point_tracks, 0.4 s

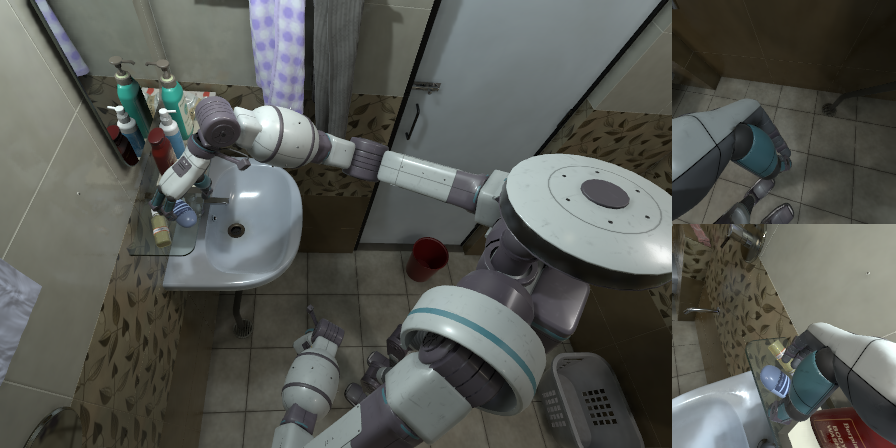R -377 -52 921, -23 42 88, -74 52 -43, 76, tips 21 9 154, 30 106 155, 6 106 154. L -90 418 1354, 16 5 99, 74 -66 -9, 0, tips 20 -48 153, 26 -64 155, 9 -55 85. Base. Camera 2008, 11 -53 -84
0: (180.0, 177.8, 0.815)
1: (204.0, 193.5, 0.942)
2: (169.5, 212.1, 0.900)
3: (0.021, 0.009, 0.154)
4: (0.030, 0.106, 0.155)
5: (0.006, 0.106, 0.154)
10: (303.1, 343.6, 1.236)
11: (313.0, 332.9, 1.353)
12: (309.1, 336.3, 1.355)
13: (0.020, -0.048, 0.153)
14: (0.026, -0.064, 0.155)
15: (0.009, -0.055, 0.085)
base: (0.000, 0.000, 0.000)

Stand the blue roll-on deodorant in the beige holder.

0: (183.2, 188.5, 0.854)
1: (205.9, 202.1, 0.981)
2: (172.5, 220.0, 0.939)
10: (303.0, 343.5, 1.236)
11: (312.9, 332.8, 1.353)
12: (309.0, 336.2, 1.355)
13: (0.022, -0.050, 0.152)
14: (0.026, -0.063, 0.155)
